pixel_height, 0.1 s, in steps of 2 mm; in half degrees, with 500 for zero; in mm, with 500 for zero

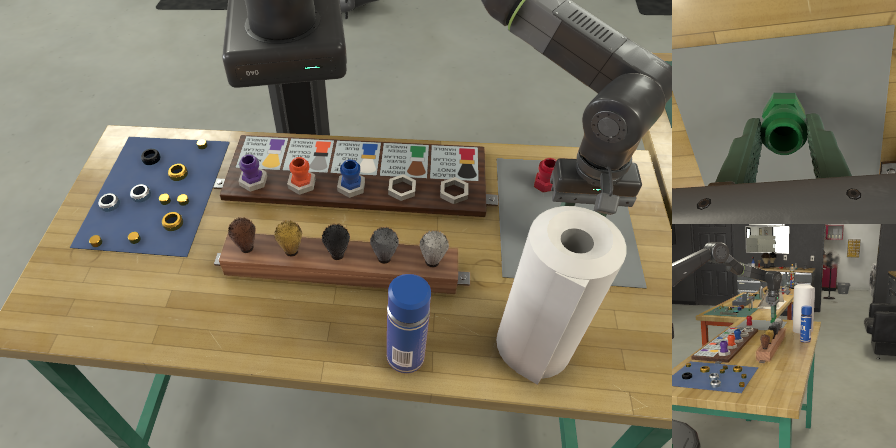R 336 726 579, 0 100 -1, -99 0 15, 35. Camera 1566, -5 77 64, 100 6 0

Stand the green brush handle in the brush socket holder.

R554210427500507500494
